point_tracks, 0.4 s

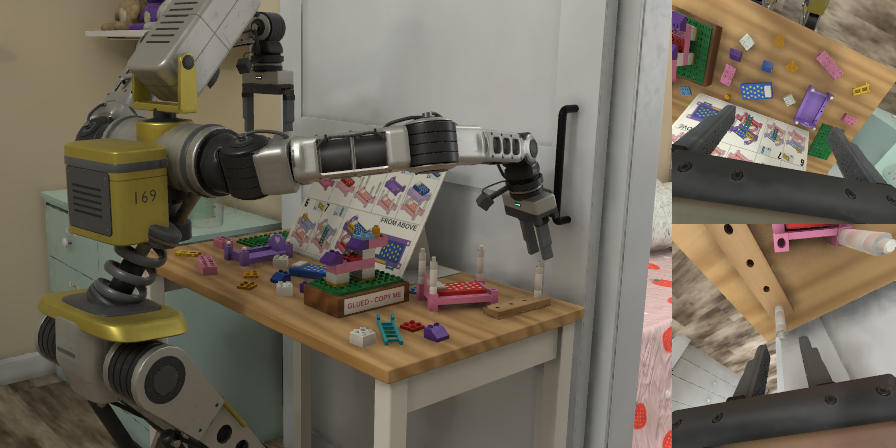R 396 51 1587, 28 91 32, -37 -20 91, 36. L -144 -204 1740, -1 98 21, -74 -15 66, 110. Base. Camera 498, 1 -98 -21
0: (526.0, 192.3, 1.549)
1: (547.4, 252.4, 1.562)
2: (530.3, 245.8, 1.613)
10: (266.5, 69.7, 1.714)
11: (246.9, 124.9, 1.783)
12: (288.5, 129.3, 1.697)
base: (0.000, 0.000, 0.000)

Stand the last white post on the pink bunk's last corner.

0: (525.6, 205.6, 1.554)
1: (546.9, 265.4, 1.567)
2: (529.9, 258.4, 1.617)
10: (266.5, 69.7, 1.714)
11: (246.8, 124.9, 1.782)
12: (288.5, 129.3, 1.697)
